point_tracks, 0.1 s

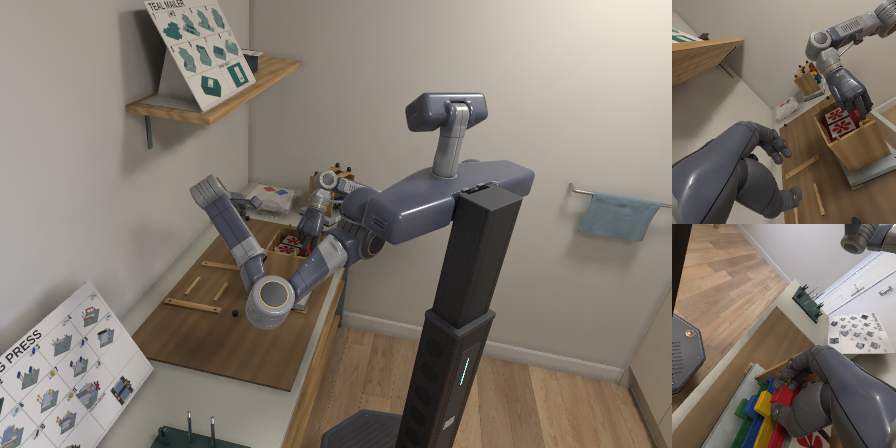R -84 89 1582, -21 86 47, -18 44 -88, 17, tips 15 31 123, 25 59 124, 2 68 126, -10 43 56, -22 42 51. L -277 1 1335, -6 72 69, -13 68 -72, 38, tips 16 -20 125, 24 -73 125, 6 -73 125, -10 -40 66, -21 -39 59. Base. Camera 1024, 9 -87 -48
0: (316.3, 218.6, 1.526)
1: (310.7, 247.3, 1.599)
2: (308.1, 252.8, 1.566)
3: (0.015, 0.031, 0.123)
4: (0.025, 0.059, 0.124)
5: (0.002, 0.068, 0.126)
6: (-0.010, 0.043, 0.056)
7: (-0.022, 0.042, 0.051)
10: (231.6, 190.1, 1.252)
11: (232.4, 230.6, 1.314)
12: (238.2, 216.4, 1.356)
13: (0.016, -0.020, 0.125)
14: (0.024, -0.073, 0.125)
15: (0.006, -0.073, 0.125)
16: (-0.010, -0.040, 0.066)
17: (-0.021, -0.039, 0.059)
base: (0.000, 0.000, 0.000)

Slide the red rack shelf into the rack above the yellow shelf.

0: (315.8, 218.7, 1.526)
1: (309.7, 248.5, 1.592)
2: (308.1, 251.8, 1.573)
3: (0.018, 0.056, 0.113)
4: (0.023, 0.050, 0.121)
5: (0.004, 0.049, 0.118)
7: (-0.021, 0.041, 0.051)
10: (231.3, 190.2, 1.253)
11: (232.2, 230.7, 1.315)
12: (238.0, 216.4, 1.357)
13: (0.015, -0.020, 0.125)
